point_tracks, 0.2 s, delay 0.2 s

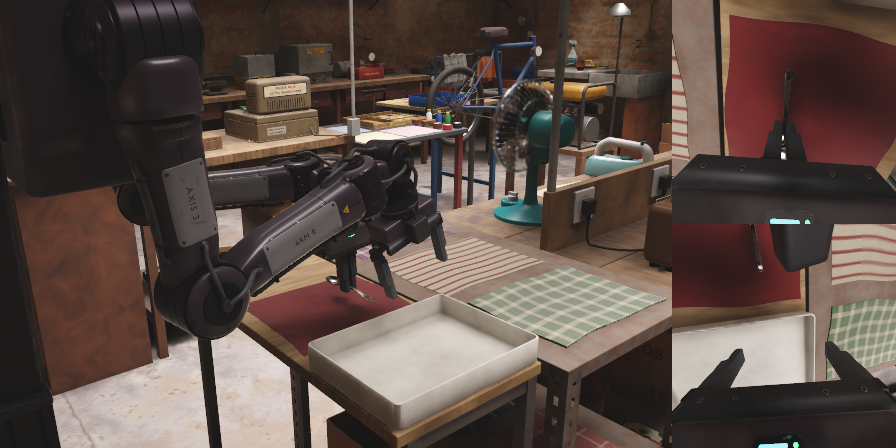R 135 80 1064, 28 84 46, 76 -49 44, 110. L 23 117 1229, 9 94 33, -77 28 -57, 6. Base. Camera 526, -3 -95 -30
0: (398.7, 210.0, 1.009)
1: (387.5, 291.7, 1.035)
2: (441.7, 251.3, 1.092)
10: (341.6, 225.2, 1.189)
11: (342.0, 285.3, 1.222)
12: (352.0, 280.9, 1.236)
base: (0.000, 0.000, 0.000)

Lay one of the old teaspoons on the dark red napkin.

0: (398.5, 209.9, 1.009)
1: (387.3, 291.6, 1.036)
2: (441.6, 251.2, 1.092)
10: (346.4, 229.2, 1.191)
11: (343.8, 289.8, 1.221)
12: (354.9, 285.8, 1.236)
